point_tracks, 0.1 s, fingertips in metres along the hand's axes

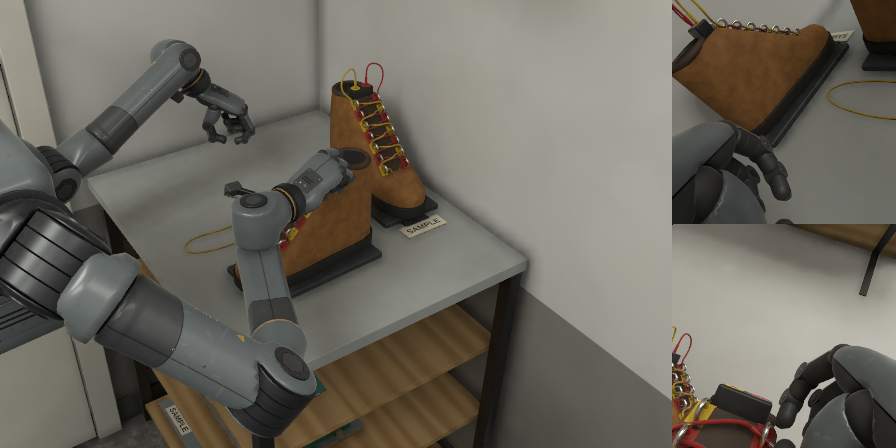R -3 -78 1397, 38 11 92, 59 -79 -15, 0, tips 17 34 108, 25 59 109, 6 44 75, -13 40 67. L -226 -175 1694, -1 82 58, -99 9 -14, 5, tips 18 -31 107, 25 -62 109, 6 -44 74, -13 -40 67. Base. Camera 951, 0 -81 -58
0: (305.4, 167.1, 1.287)
1: (330.0, 183.5, 1.399)
2: (336.8, 174.2, 1.396)
3 thumb: (0.017, 0.034, 0.108)
4 index: (0.025, 0.059, 0.109)
5 middle: (0.006, 0.044, 0.075)
6 ring: (-0.013, 0.040, 0.067)
10: (225.9, 90.7, 1.625)
11: (223.9, 142.1, 1.693)
12: (235.7, 141.2, 1.696)
13 thumb: (0.018, -0.031, 0.107)
14 index: (0.025, -0.062, 0.109)
15 middle: (0.006, -0.044, 0.074)
16 ring: (-0.013, -0.040, 0.067)
base: (0.000, 0.000, 0.000)

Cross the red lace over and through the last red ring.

0: (309.4, 167.8, 1.290)
1: (331.8, 185.3, 1.402)
2: (338.5, 175.8, 1.400)
4 index: (0.025, 0.058, 0.109)
5 middle: (0.006, 0.044, 0.074)
6 ring: (-0.013, 0.040, 0.066)
10: (226.0, 90.6, 1.626)
11: (223.9, 142.1, 1.693)
12: (235.8, 141.2, 1.697)
13 thumb: (0.018, -0.030, 0.107)
14 index: (0.025, -0.061, 0.109)
